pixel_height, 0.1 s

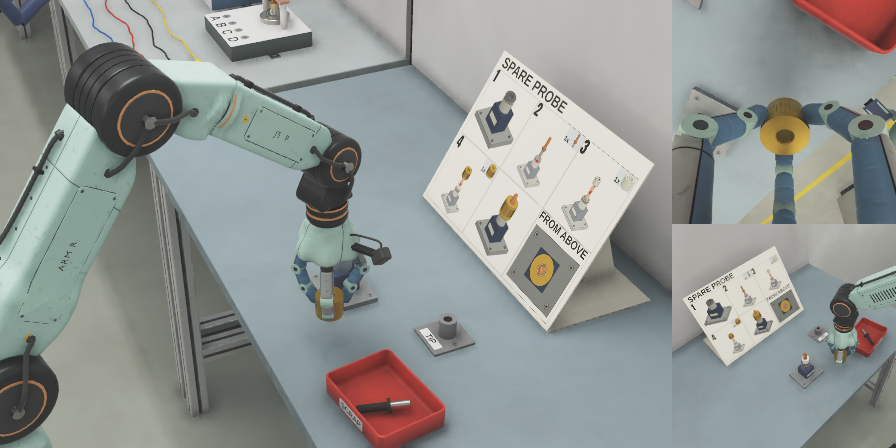R -25 987 1248, 0 100 1, -89 0 -46, 34, tips 0 -25 146, 23 13 146, -21 13 146. Camera 1066, -1 56 83, 100 2 0

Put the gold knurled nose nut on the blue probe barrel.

R328270128500499500485t500520491i475486486m524485485
